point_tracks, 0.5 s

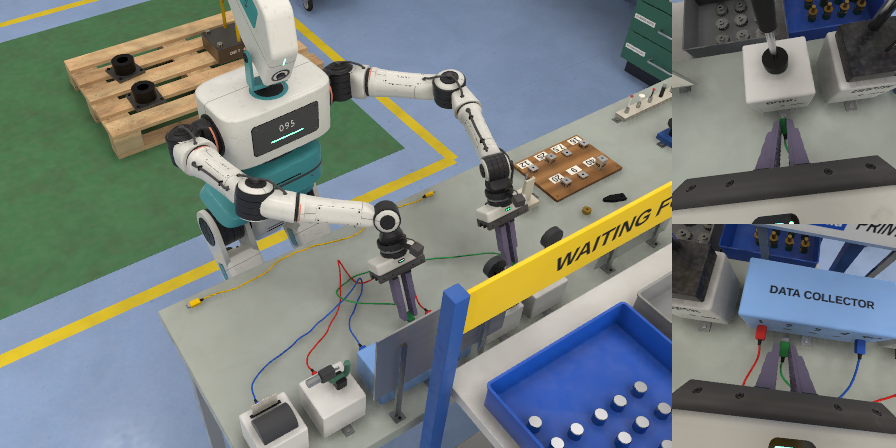R 173 213 1695, 23 89 40, -85 38 -37, 17. L 448 92 1812, 23 89 39, -85 39 -37, 11. Base. Camera 1412, -1 -70 -71
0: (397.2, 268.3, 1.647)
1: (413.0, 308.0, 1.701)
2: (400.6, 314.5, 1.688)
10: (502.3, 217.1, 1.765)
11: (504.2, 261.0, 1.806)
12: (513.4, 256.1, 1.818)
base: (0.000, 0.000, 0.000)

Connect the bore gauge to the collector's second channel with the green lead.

0: (397.8, 269.6, 1.645)
1: (411.0, 310.9, 1.695)
2: (404.3, 314.4, 1.688)
10: (502.5, 218.0, 1.763)
11: (506.4, 261.1, 1.806)
12: (512.2, 257.9, 1.814)
